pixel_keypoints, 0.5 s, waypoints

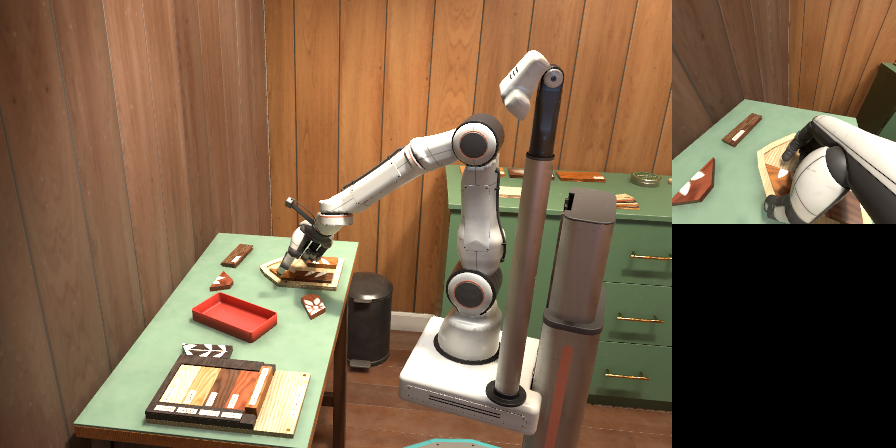R -148 113 1793, -56 76 32, 10 -31 94, 42, tips 21 23 177, 22 110 178, 9 62 105, -14 57 94, -30 55 85. Base. Camera 874, 1 -92 -40

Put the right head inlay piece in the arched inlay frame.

R440496507430560498422547499t500499500i500500500m500501500r500500500l500500499 B500500500
